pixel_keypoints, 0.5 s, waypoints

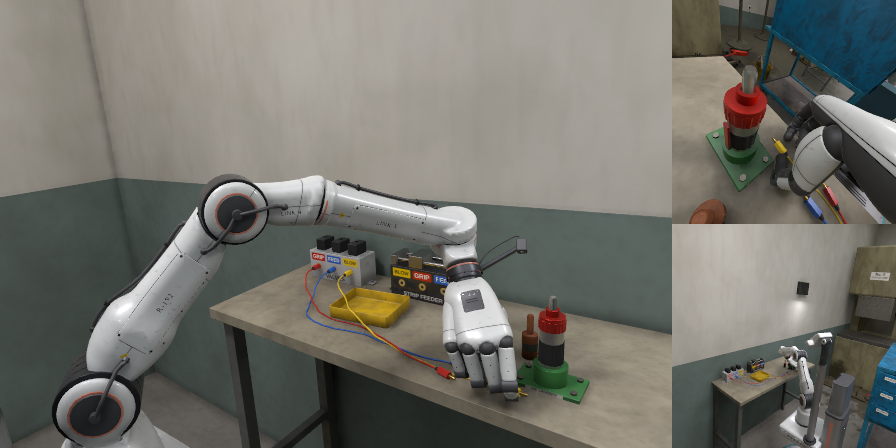R 295 282 790, 32 93 18, -20 25 -95, 14, tips 24 42 155, 25 92 157, 9 62 105, -14 57 94, -30 56 84. Base. Camera 1355, -8 -97 -24

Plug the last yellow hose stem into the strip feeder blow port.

R653660503670744500672759506t500502500i500497500m500500500r500500500l500500500 B500500500
